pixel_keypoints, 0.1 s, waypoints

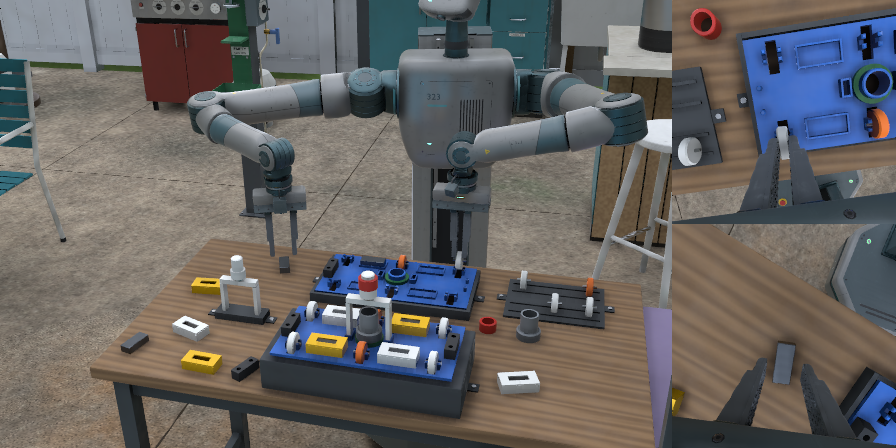R -134 66 2038, 4 90 44, 100 -7 6, 44. L 296 66 1916, 3 90 43, -96 -9 27, 13. Base. Camera 994, -4 -90 -44

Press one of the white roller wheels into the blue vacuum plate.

R445488505435552505460549505 L623485506617551505626553507 B500500500
